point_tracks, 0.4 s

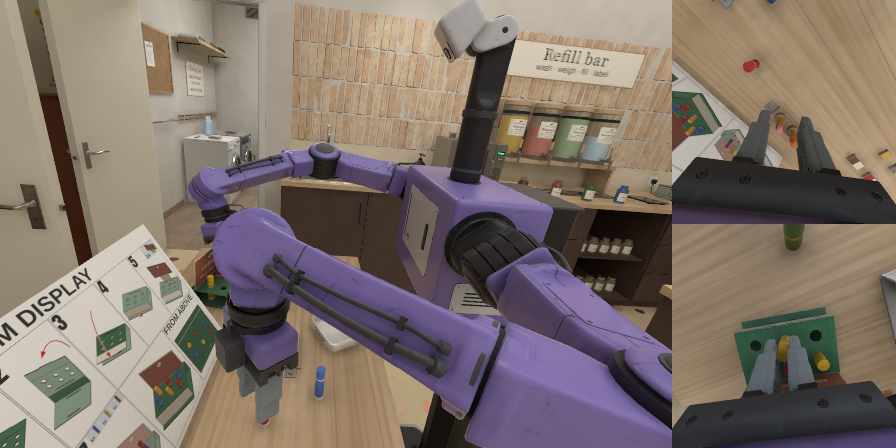R -284 102 834, 15 94 31, -16 34 -93, 15. L -99 220 398, -9 93 35, 65 32 -68, 35. Base. Camera 512, 9 -93 -36
0: (217.4, 219.0, 0.796)
1: (232.5, 258.2, 0.850)
2: (226.3, 264.0, 0.818)
10: (258.0, 317.9, 0.356)
11: (268.6, 410.6, 0.379)
12: (247.8, 380.5, 0.417)
base: (0.000, 0.000, 0.000)

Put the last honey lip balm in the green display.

0: (218.0, 230.4, 0.807)
1: (231.6, 269.6, 0.854)
2: (228.1, 273.1, 0.835)
10: (258.0, 317.8, 0.356)
11: (268.6, 410.5, 0.379)
12: (247.9, 380.4, 0.417)
